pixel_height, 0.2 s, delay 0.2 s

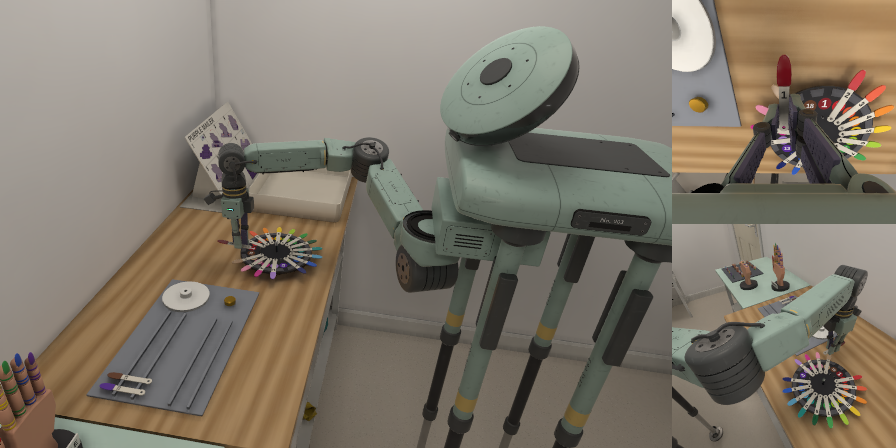R -223 755 1182, 5 100 -1, 15 1 99, 12. Base. Camera 853, 3 50 87, 100 -7 0

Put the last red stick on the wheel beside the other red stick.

R250232086501500501498 B500500500
